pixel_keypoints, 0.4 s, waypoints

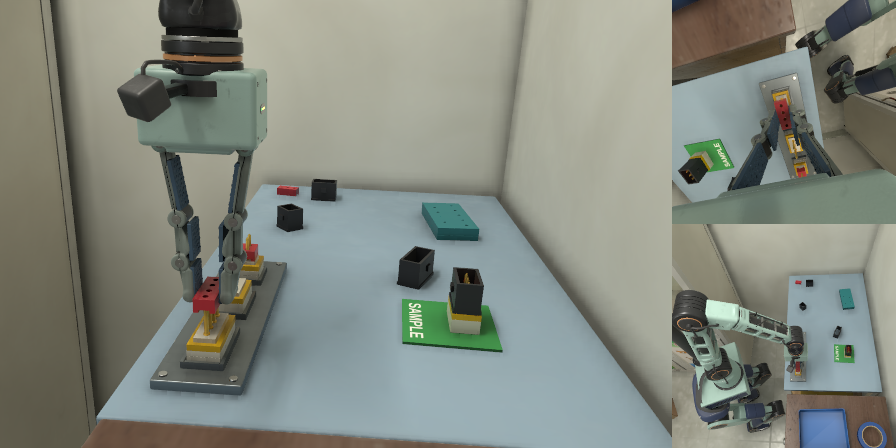R -113 48 525, -4 95 31, -100 -5 4, 19. Base. Camera 301, 4 -95 -32

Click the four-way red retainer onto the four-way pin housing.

R370417513386610513364607512 B500500500
